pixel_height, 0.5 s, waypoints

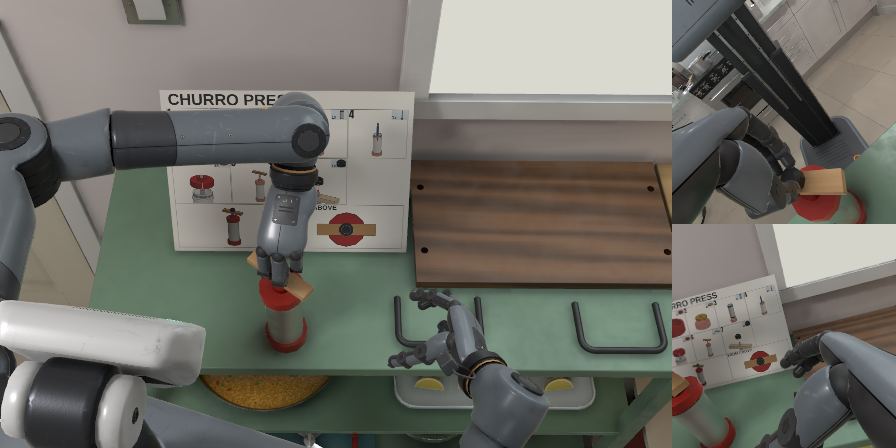R 111 1022 492, -70 65 29, 39 1 92, 88, tips 17 -5 123, 28 99 125, 6 99 125, -13 40 66. L -80 985 582, 0 100 0, 16 0 99, 14, tips 17 -33 123, 25 -62 124, 6 -63 124, -13 -40 62. Base. Camera 1223, 0 84 55, 100 0 0

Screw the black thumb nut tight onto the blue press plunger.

R408328202500500500501t500500500m500500500r500500499 L277261237500505500487t500496499i500503500m500503499r500500500 B500500500
